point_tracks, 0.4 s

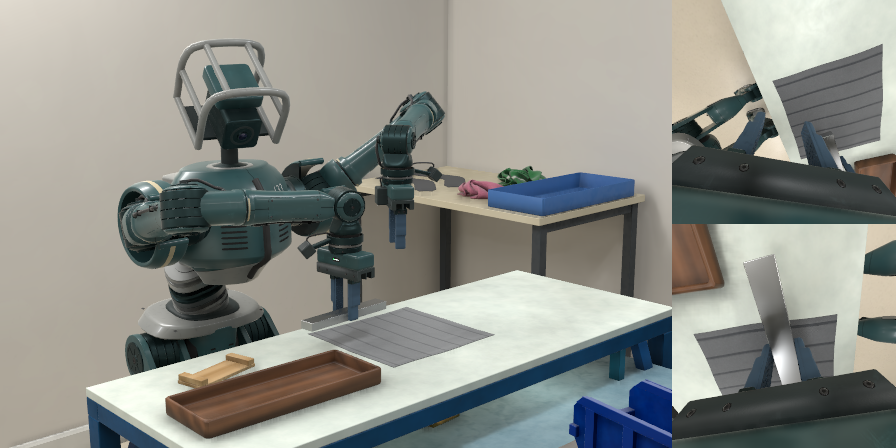R 18 168 1876, 1 98 20, -70 -14 70, 30. L 127 33 2043, 1 98 20, 14 20 -97, 52. Base. Camera 622, -2 -98 -21
0: (344.2, 249.5, 1.852)
1: (353.8, 313.3, 1.858)
2: (335.5, 308.1, 1.893)
10: (396.5, 181.8, 2.018)
11: (399.8, 242.5, 2.008)
12: (392.8, 235.1, 2.077)
base: (0.000, 0.000, 0.000)

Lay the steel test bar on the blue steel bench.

0: (382.4, 244.9, 1.902)
1: (386.1, 305.6, 1.918)
2: (379.1, 303.5, 1.933)
10: (419.6, 197.7, 2.063)
11: (426.2, 256.0, 2.062)
12: (412.8, 250.6, 2.112)
